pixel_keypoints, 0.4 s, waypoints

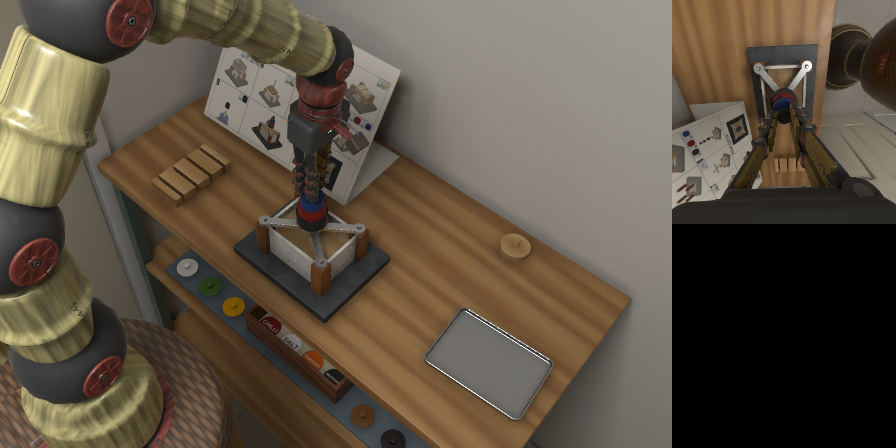R -39 -69 1162, -8 58 81, -66 57 -48, 20. Base. Camera 1081, 3 -62 -78

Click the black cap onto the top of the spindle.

R480366501487426503465451498 B500500500
